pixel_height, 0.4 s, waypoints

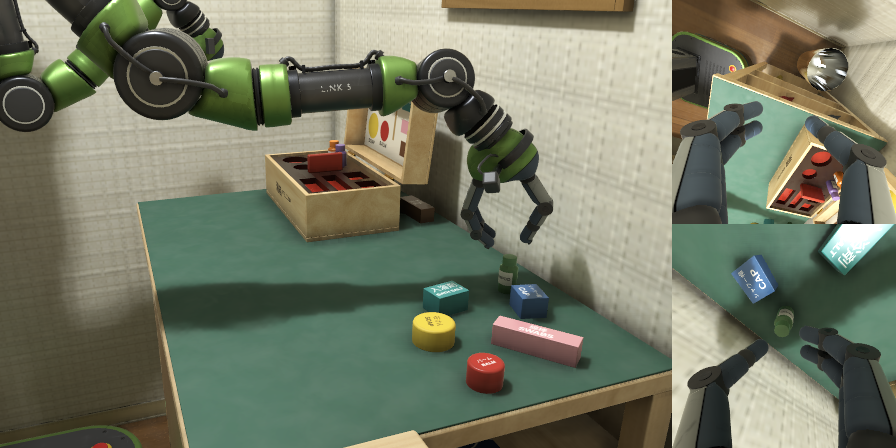R 239 308 809, 18 98 12, -93 13 33, 33, tips 0 -26 145, 12 25 146, -12 25 146. L -277 205 1338, 0 100 0, 80 0 60, 45, tips 0 32 145, 12 -31 146, -12 -31 146. Base. Camera 397, 0 34 94, 100 0 0

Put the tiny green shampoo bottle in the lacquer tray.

R508267036499501499500t500500500i500500500m500500500 L206101192500500500499t500500500i500500500m500500500 B500500500
